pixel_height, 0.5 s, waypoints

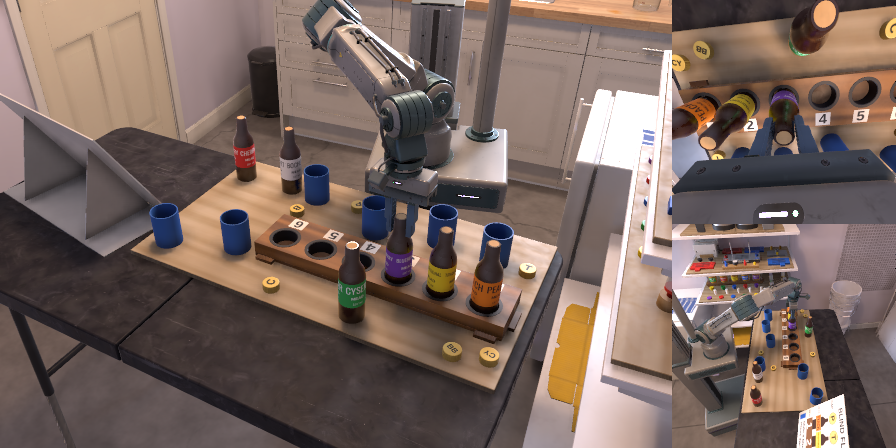R 112 688 957, 0 100 0, -87 0 49, 28. Base. Camera 851, -1 58 81, 100 1 0

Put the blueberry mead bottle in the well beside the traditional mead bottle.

R400225165500500500524 B500500500
